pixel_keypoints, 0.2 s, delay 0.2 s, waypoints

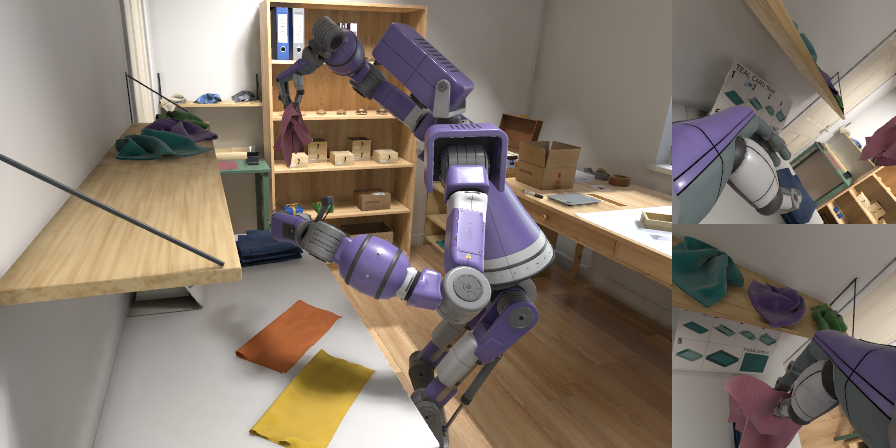R -127 -325 1344, -2 94 33, -96 -11 27, 0, tips 11 35 125, 22 49 125, 1 51 126, -13 48 122. L -102 -19 1175, 12 -18 98, 99 6 -11, 37, tips 15 -21 124, 21 -72 125, 4 -73 125, -13 -73 122. Base. Camera 1460, 2 -94 -33

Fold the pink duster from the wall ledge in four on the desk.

R453260500458327499449326501t509538481i496478488m503488494r500500500 L433492555458468541442466543t501486498i499510498m500506499r500504500 B500500500
